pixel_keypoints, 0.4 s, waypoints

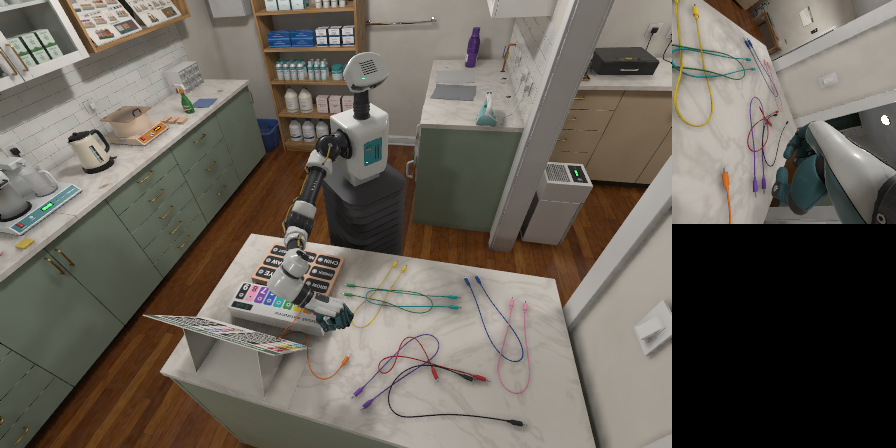R 10 312 938, 29 93 24, 95 -26 -15, 5, tips 18 32 106, 18 62 107, 6 43 74, -10 40 66, -22 39 60. Base. Camera 1898, -9 -73 -68

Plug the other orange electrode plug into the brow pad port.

R507636491506682516517685507t500500500i500500500m500500500r500500500l500500500 B500500500
